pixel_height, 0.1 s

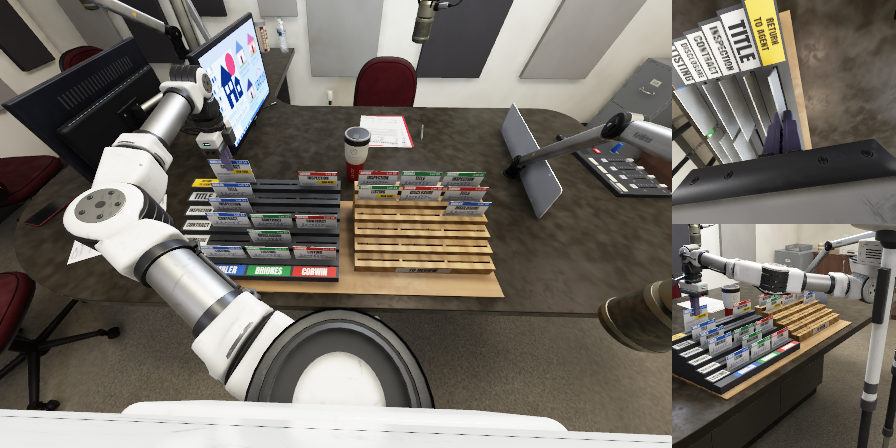R -319 426 552, 0 100 0, 2 0 100, 1. Base. Head 2 52. Camera 634, 0 79 61, 100 0 0

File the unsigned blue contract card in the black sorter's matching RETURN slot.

R230166200500501501499 B500500500
